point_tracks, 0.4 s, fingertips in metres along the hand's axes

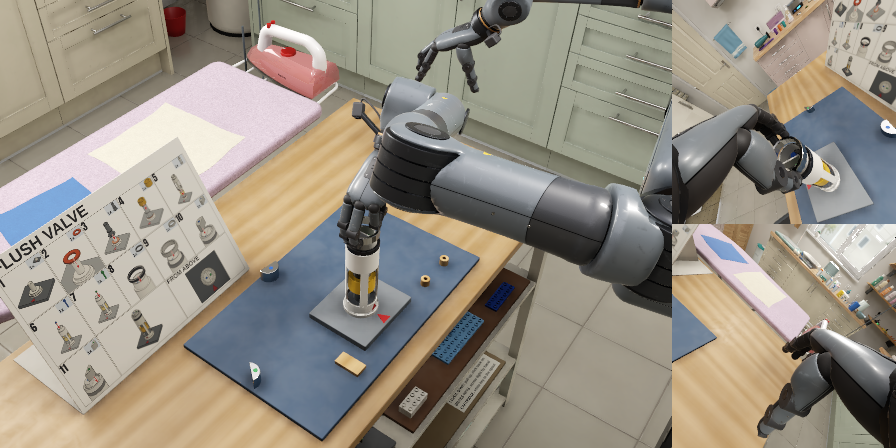R 234 -303 1577, 0 74 68, -89 -31 34, 96, tips 17 -13 122, 29 106 123, 6 107 125, -18 107 121. L 46 3 1274, 0 74 68, 52 -58 63, 53, tips 17 -12 124, 27 -82 125, 6 -81 124, -14 -42 57. Base. Camera 1940, 0 -74 -68
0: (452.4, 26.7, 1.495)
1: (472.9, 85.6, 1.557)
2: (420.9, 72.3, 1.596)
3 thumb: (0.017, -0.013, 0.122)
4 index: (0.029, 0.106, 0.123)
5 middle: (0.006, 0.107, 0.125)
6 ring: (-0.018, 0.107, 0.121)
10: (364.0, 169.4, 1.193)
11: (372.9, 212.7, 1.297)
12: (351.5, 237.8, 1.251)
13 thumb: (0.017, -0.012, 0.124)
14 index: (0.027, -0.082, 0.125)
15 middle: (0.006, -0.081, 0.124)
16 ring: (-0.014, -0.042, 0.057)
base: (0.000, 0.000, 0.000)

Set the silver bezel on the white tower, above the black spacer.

0: (452.5, 26.6, 1.495)
1: (472.9, 85.5, 1.557)
2: (420.9, 72.2, 1.596)
10: (363.8, 174.1, 1.200)
11: (370.6, 219.2, 1.299)
12: (353.6, 239.2, 1.263)
13 thumb: (0.018, -0.021, 0.124)
14 index: (0.027, -0.077, 0.125)
15 middle: (0.006, -0.077, 0.124)
16 ring: (-0.013, -0.042, 0.057)
